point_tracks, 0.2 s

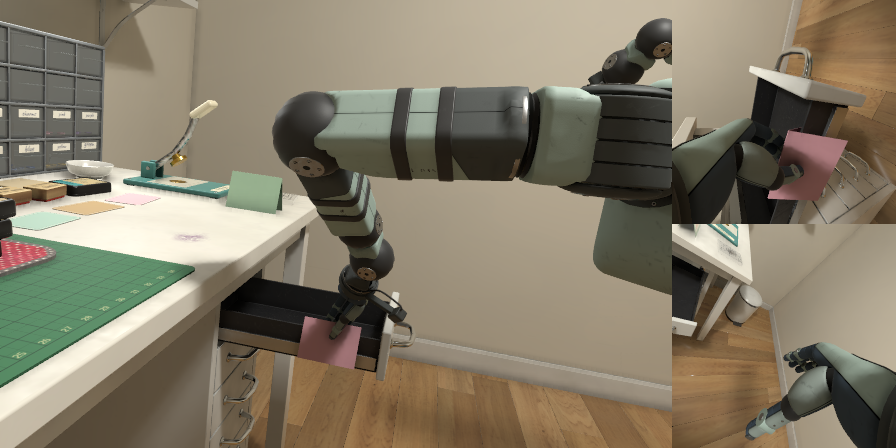R 450 -141 1058, -12 97 20, -56 -24 79, 81, tips 13 -10 103, 18 89 104, 3 90 105, -11 90 102. L 1 194 928, -52 82 23, -27 11 -96, 13, tips 13 -25 105, 18 -52 105, 3 -49 106, -11 -45 103. Camera 954, 12 -97 -21
0: (564.4, 95.7, 1.034)
1: (574.6, 158.1, 1.019)
2: (531.0, 151.8, 1.098)
3: (0.013, -0.010, 0.103)
4: (0.018, 0.089, 0.104)
5: (0.003, 0.090, 0.105)
6: (-0.011, 0.090, 0.102)
10: (370.8, 277.2, 0.900)
11: (333.3, 332.7, 0.912)
12: (338.0, 327.2, 0.944)
13: (0.013, -0.025, 0.105)
14: (0.018, -0.052, 0.105)
15: (0.003, -0.049, 0.106)
16: (-0.011, -0.045, 0.103)

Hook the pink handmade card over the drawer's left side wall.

0: (564.4, 95.7, 1.034)
1: (574.6, 158.2, 1.019)
2: (531.0, 151.8, 1.098)
10: (370.9, 277.5, 0.900)
11: (333.2, 333.1, 0.912)
12: (338.2, 327.4, 0.944)
14: (0.018, -0.053, 0.105)
15: (0.003, -0.050, 0.105)
16: (-0.011, -0.046, 0.103)
